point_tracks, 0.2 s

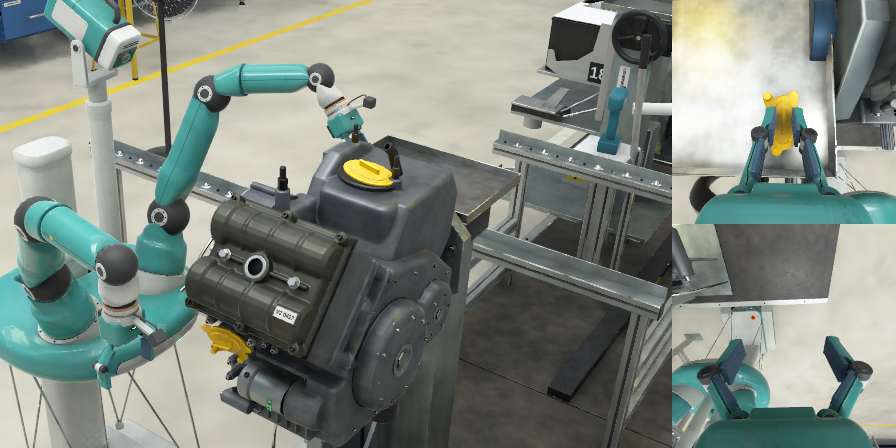R -388 275 1686, -4 88 47, -57 37 -73, 96. L 78 -150 2197, 50 86 5, -57 37 -73, 20. Camera 2133, 4 -88 -47
0: (121.2, 317.6, 1.629)
1: (148.6, 356.2, 1.728)
2: (102.4, 386.9, 1.643)
10: (342.3, 117.8, 2.192)
11: (362.5, 163.6, 2.183)
12: (371.6, 158.3, 2.212)

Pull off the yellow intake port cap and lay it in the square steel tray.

0: (119.9, 306.0, 1.617)
1: (147.6, 345.6, 1.717)
2: (101.0, 376.0, 1.632)
10: (342.5, 108.2, 2.180)
11: (362.9, 154.2, 2.171)
12: (372.0, 148.9, 2.201)
